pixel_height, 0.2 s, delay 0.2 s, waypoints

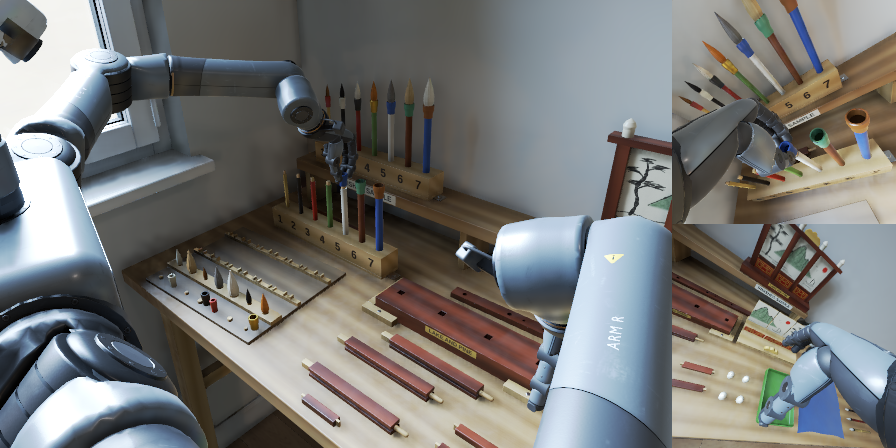R 239 449 438, 0 100 0, 87 0 50, 96, tips 17 -13 122, 29 106 123, 6 107 125, -18 107 121. L -9 503 1114, 4 100 2, -54 4 -84, 13, tips 17 -32 123, 25 -61 125, 6 -61 124, -13 -42 57. Base. Camera 711, -2 49 87, 100 5 0

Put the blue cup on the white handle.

R576376262t500500500 L342174205500500501505t500503500i500497500m500497500r500501500 B500500500
